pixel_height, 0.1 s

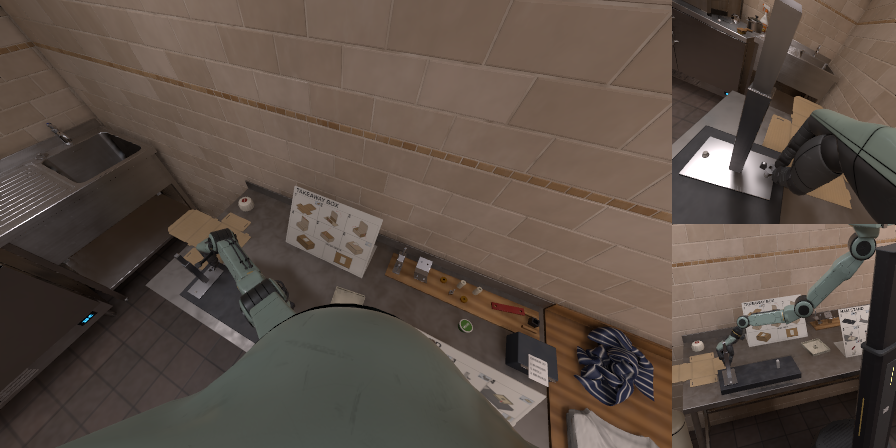R -531 875 449, -11 98 -14, -80 0 60, 0, tips 20 43 149, 23 61 150, 8 54 76, -13 51 67. Base. Head 6 53. Camera 963, 0 80 60, 100 0 0

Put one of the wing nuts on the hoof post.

R213262084499500500500t503514496i501496498m500500500r500499501 B500500500
